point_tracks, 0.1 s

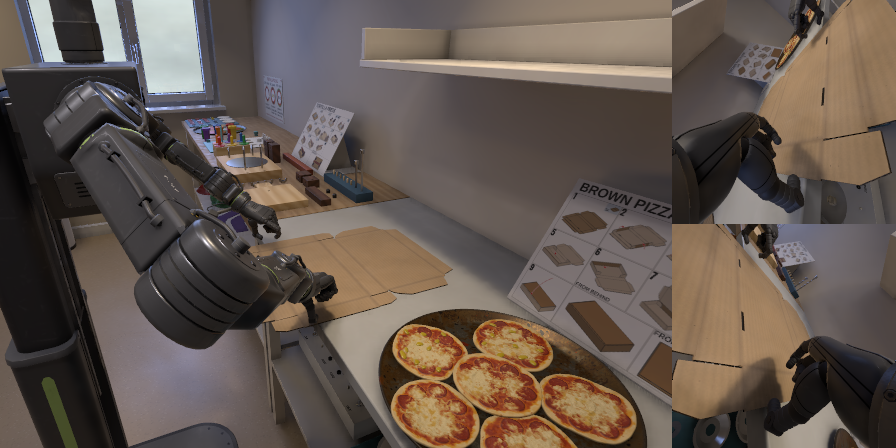R -33 176 844, 29 81 51, 24 -58 78, 29, tips 13 11 94, 13 67 93, 5 36 62, -9 34 55, -18 33 50. L -188 42 1148, 30 82 49, -87 2 50, 29, tips 13 -10 93, 13 -67 92, 5 -37 62, -8 -34 55, -18 -33 50. Base. Camera 1380, 0 -92 -40
0: (300.3, 263.9, 0.783)
1: (316.2, 316.3, 0.825)
2: (322.4, 299.0, 0.863)
3: (0.013, 0.011, 0.094)
4: (0.013, 0.067, 0.093)
5: (0.005, 0.036, 0.062)
6: (-0.009, 0.034, 0.055)
7: (-0.018, 0.033, 0.050)
10: (251.8, 202.1, 1.089)
11: (262.0, 238.0, 1.160)
12: (275.6, 237.9, 1.135)
13: (0.013, -0.010, 0.093)
14: (0.013, -0.067, 0.092)
15: (0.005, -0.037, 0.062)
16: (-0.008, -0.034, 0.055)
17: (-0.018, -0.033, 0.050)
base: (0.000, 0.000, 0.000)

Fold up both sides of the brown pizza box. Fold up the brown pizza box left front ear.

0: (298.9, 275.7, 0.778)
1: (316.0, 325.4, 0.827)
2: (322.3, 308.1, 0.861)
3: (0.013, 0.016, 0.094)
4: (0.014, 0.061, 0.091)
5: (0.005, 0.036, 0.061)
6: (-0.009, 0.034, 0.054)
7: (-0.017, 0.033, 0.049)
10: (248.6, 208.0, 1.102)
11: (260.2, 243.3, 1.171)
12: (274.3, 242.3, 1.145)
13: (0.013, -0.008, 0.091)
14: (0.013, -0.070, 0.092)
15: (0.005, -0.037, 0.063)
16: (-0.009, -0.034, 0.055)
17: (-0.018, -0.033, 0.049)
